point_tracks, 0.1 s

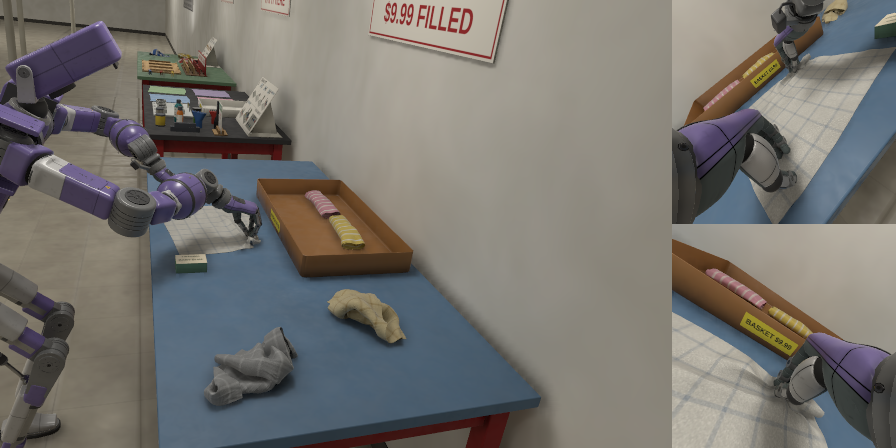R -269 24 1653, 11 87 48, 95 -23 21, 0, tips 15 40 124, 22 50 126, 4 49 124, -12 47 121. L -537 -44 1754, -11 94 33, -99 -10 -6, 27, tips 15 -25 124, 21 -67 125, 5 -67 125, -13 -68 122. Base. Camera 694, 12 -92 -37
0: (241.4, 196.3, 1.596)
1: (245.6, 231.5, 1.651)
2: (251.9, 230.0, 1.655)
3: (0.015, 0.040, 0.124)
4: (0.022, 0.050, 0.126)
5: (0.004, 0.049, 0.124)
6: (-0.012, 0.047, 0.121)
10: (173.0, 174.4, 1.715)
11: (165.3, 208.8, 1.753)
12: (179.6, 210.3, 1.755)
13: (0.015, -0.025, 0.124)
14: (0.021, -0.067, 0.125)
15: (0.005, -0.067, 0.125)
16: (-0.013, -0.068, 0.122)
base: (0.000, 0.000, 0.000)

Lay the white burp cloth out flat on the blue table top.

0: (242.3, 196.1, 1.598)
1: (244.9, 231.4, 1.653)
2: (251.3, 230.1, 1.657)
3: (0.019, 0.074, 0.106)
4: (0.018, 0.028, 0.114)
5: (0.005, 0.042, 0.120)
6: (-0.012, 0.047, 0.122)
10: (172.2, 175.3, 1.718)
11: (164.0, 209.5, 1.756)
12: (178.8, 211.1, 1.759)
13: (0.014, -0.024, 0.125)
15: (0.005, -0.067, 0.126)
16: (-0.013, -0.069, 0.122)
